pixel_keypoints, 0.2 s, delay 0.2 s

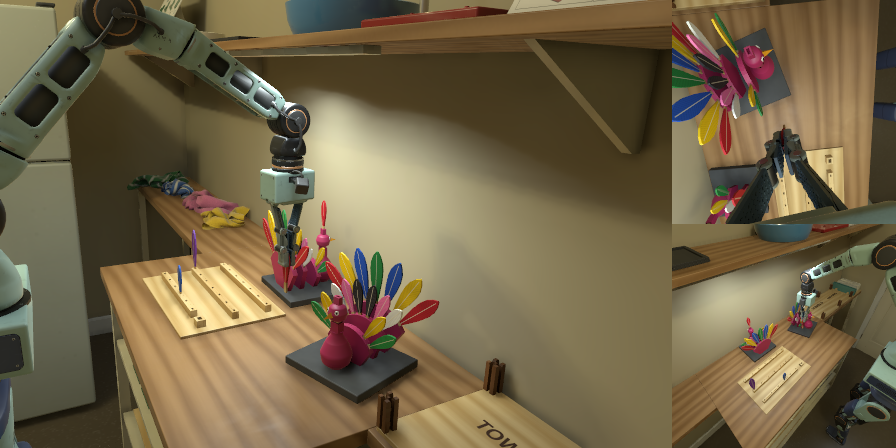R -102 67 1112, -4 96 27, -77 15 -62, 3. Base. Camera 1436, 3 -96 -27

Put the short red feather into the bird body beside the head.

R485448433486537434480539435
